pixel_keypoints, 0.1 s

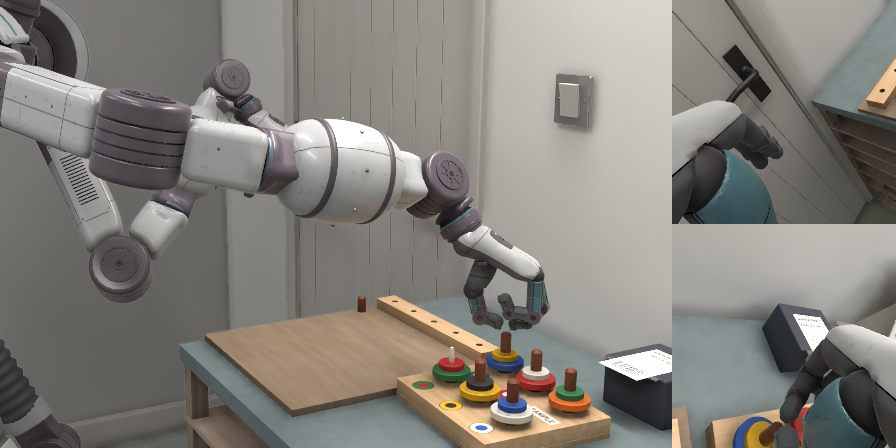R 260 162 1420, 0 98 21, 96 6 -27, 0, tips 24 42 133, 27 69 135, 9 55 93. L -109 -72 1958, 0 97 22, -100 1 -2, 119, tips 21 13 152, 30 -130 154, 6 -130 154. Base. Camera 571, 0 -97 -22

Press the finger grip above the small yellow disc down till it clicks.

R672546500t500503500i500496500m500500500 L446362500 B500500500
